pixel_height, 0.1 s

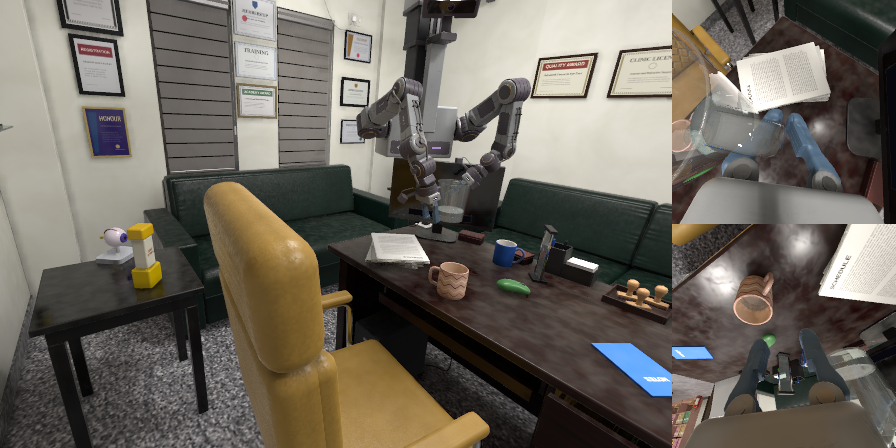R 334 314 1050, 30 95 12, -39 1 92, 34. L 488 282 1307, -68 72 13, 42 24 88, 4. Base. Camera 578, 1 32 95, 100 -4 0

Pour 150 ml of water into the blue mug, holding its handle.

R433209288496481509500 L452191297499500501496 B500500500
